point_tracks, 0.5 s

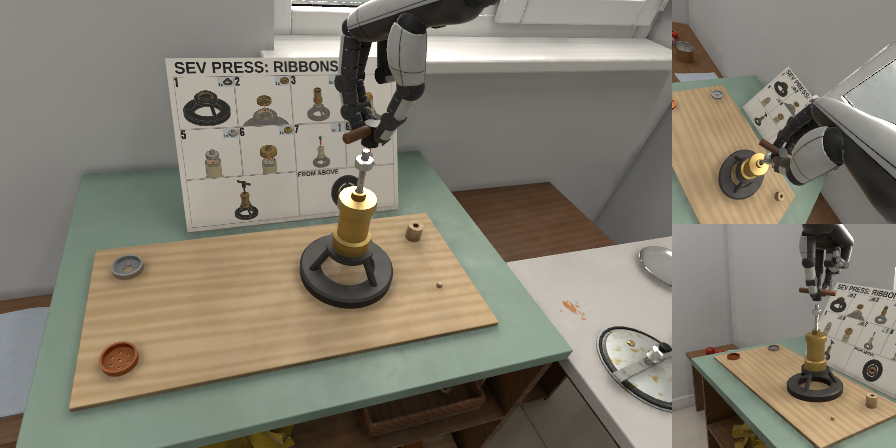R 47 -130 558, -9 76 65, -68 -52 52, 13, tips 22 47 176, 33 81 178, 8 82 178, -14 61 80, -31 59 72. Camera 559, 10 -75 -65
0: (387.4, 24.4, 0.480)
1: (380.8, 127.5, 0.549)
2: (362.5, 117.3, 0.566)
3: (0.022, 0.047, 0.176)
4: (0.033, 0.081, 0.178)
5: (0.008, 0.082, 0.178)
6: (-0.014, 0.061, 0.080)
7: (-0.031, 0.059, 0.072)

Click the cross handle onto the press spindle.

0: (386.2, 24.2, 0.483)
1: (375.6, 124.7, 0.555)
2: (364.4, 118.5, 0.565)
3: (0.024, 0.075, 0.166)
4: (0.031, 0.068, 0.173)
5: (0.008, 0.067, 0.171)
6: (-0.015, 0.061, 0.080)
7: (-0.030, 0.059, 0.073)
